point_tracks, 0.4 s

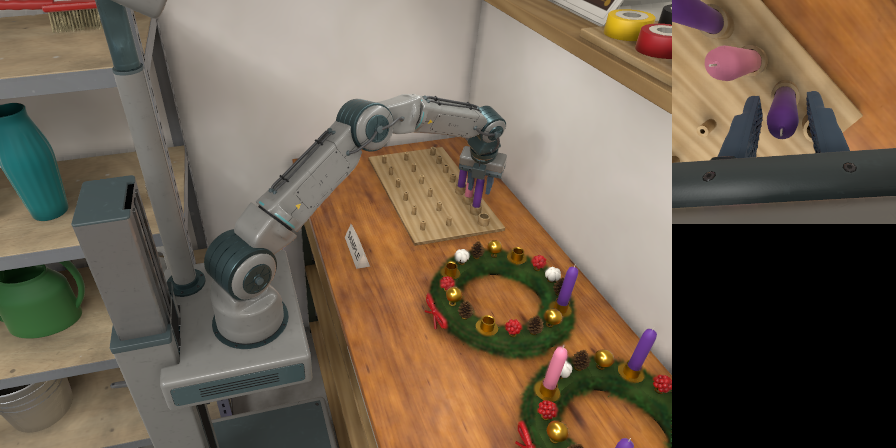R 393 -101 1446, 13 62 77, 90 26 -36, 36. Base. Camera 909, -2 -79 -61
0: (482.4, 154.4, 1.354)
1: (468.5, 183.7, 1.456)
2: (489.1, 188.5, 1.436)
base: (0.000, 0.000, 0.000)

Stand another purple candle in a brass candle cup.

0: (482.7, 152.9, 1.351)
1: (471.9, 183.1, 1.451)
2: (486.2, 186.5, 1.437)
